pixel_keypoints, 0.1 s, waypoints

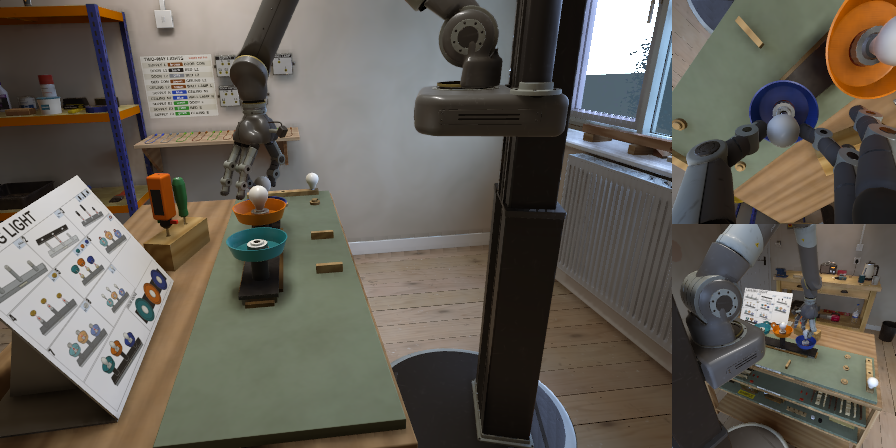R -196 -112 1174, 4 93 35, -65 29 -71, 38, tips 0 -33 176, 30 94 177, 0 28 178, -30 96 176. Base. Camera 476, -3 -93 -35

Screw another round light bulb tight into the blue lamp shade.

R421370502431436498419441506t500512497i500500500m500480494r500500500 B501500500
